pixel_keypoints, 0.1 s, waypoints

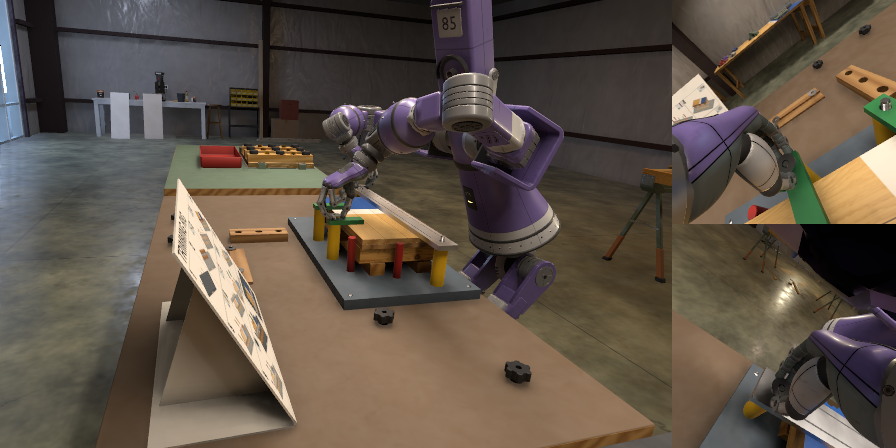R 89 -134 1542, -4 96 29, 96 -4 29, 21, tips 15 28 124, 23 65 125, 6 64 125, -10 43 56. L -1 -27 1165, -7 96 28, 96 -1 29, 22, tips 14 -28 124, 23 -65 125, 5 -65 125, -10 -43 56. Base. Camera 450, 6 -96 -28

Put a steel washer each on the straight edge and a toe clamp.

R527387500521440501529440499t500501500i500499500m500500500r500500500 L502414500503483498494483502t500499500i500500500r500501500
